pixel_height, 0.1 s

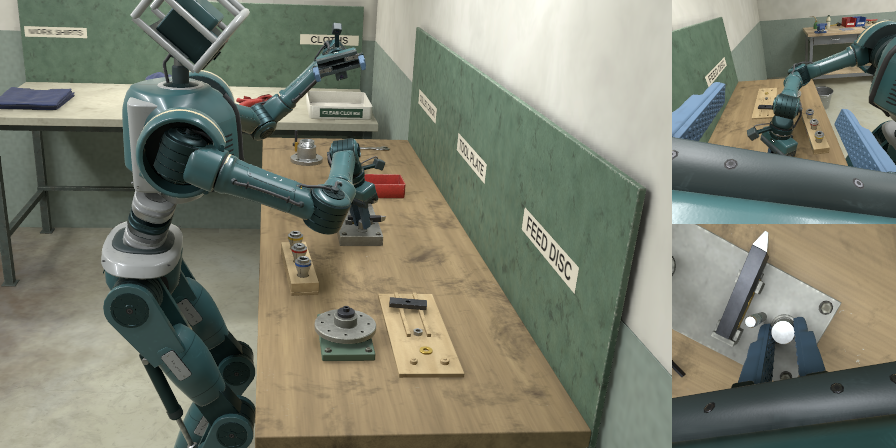R 94 706 1823, 25 94 23, 70 -1 -71, 20. L 25 359 2010, 6 7 -100, -96 28 -4, 110. Base. Camera 758, 1 36 93, 100 -4 0

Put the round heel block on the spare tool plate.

R361223047500500500490 L339070399 B500500500
